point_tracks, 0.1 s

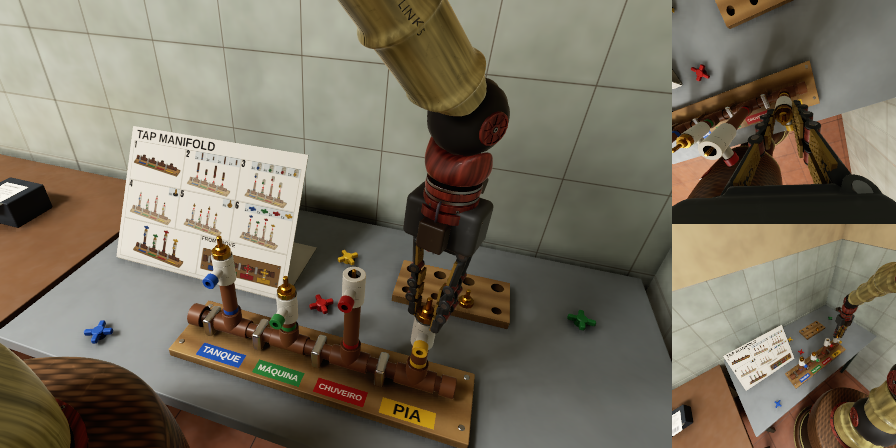R 130 116 607, -2 83 56, 81 34 -47, 27. Base. Camera 638, 2 -82 -57
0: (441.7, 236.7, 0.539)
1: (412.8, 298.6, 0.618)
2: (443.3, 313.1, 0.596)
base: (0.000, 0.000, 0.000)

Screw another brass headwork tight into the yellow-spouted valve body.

0: (441.6, 236.7, 0.539)
1: (410.7, 294.2, 0.625)
2: (446.3, 317.3, 0.589)
